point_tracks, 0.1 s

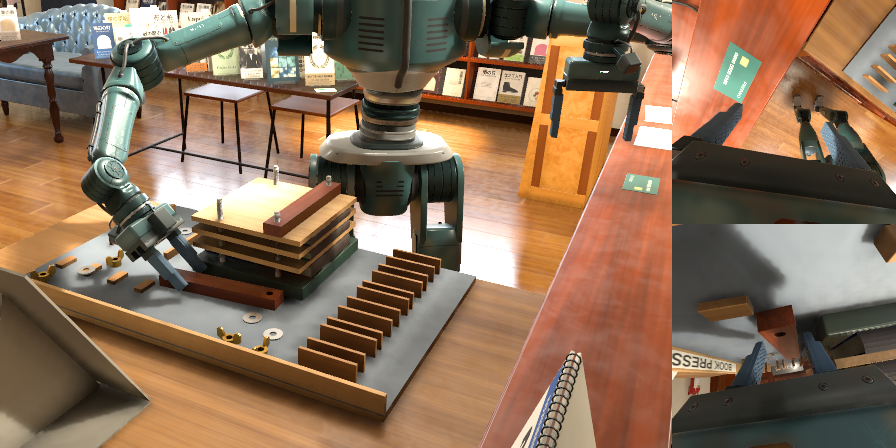R -247 85 1166, 65 75 8, 34 -39 86, 52. L 434 -158 1179, -1 91 42, -99 -7 11, 110. Base. Camera 603, 2 -91 -42
0: (139.8, 219.5, 1.157)
1: (176.3, 283.1, 1.135)
2: (198.9, 263.9, 1.197)
10: (602.2, 59.3, 1.129)
11: (550.7, 128.5, 1.186)
12: (629.6, 132.3, 1.172)
base: (0.000, 0.000, 0.000)

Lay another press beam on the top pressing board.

0: (140.2, 222.3, 1.159)
1: (176.4, 286.0, 1.137)
2: (199.0, 266.7, 1.199)
10: (602.2, 59.3, 1.129)
11: (550.7, 128.5, 1.186)
12: (629.7, 132.4, 1.172)
